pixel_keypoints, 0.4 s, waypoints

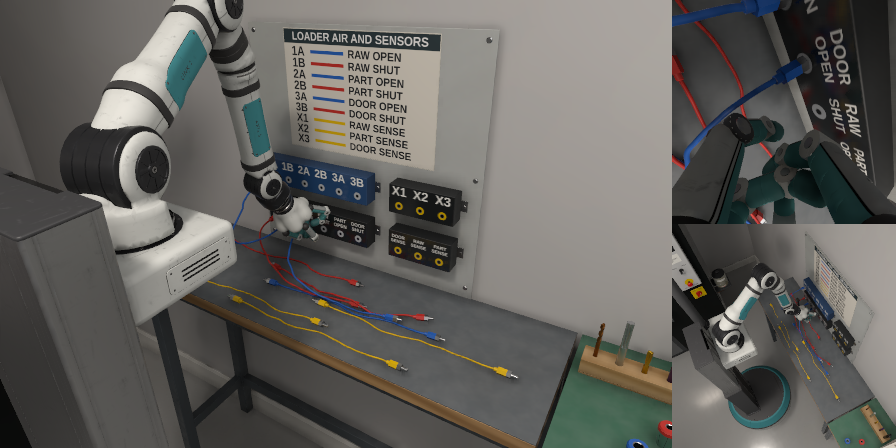R -70 27 1348, 39 49 78, 90 -2 -44, 21, tips 0 -14 145, -14 4 120, 15 22 108, -8 12 146, 20 7 92. Base. Camera 1646, -4 -89 -46

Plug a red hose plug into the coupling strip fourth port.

R452477494465512495480511493t500500500i499501498m500500500r500500500l500500502 B500500500
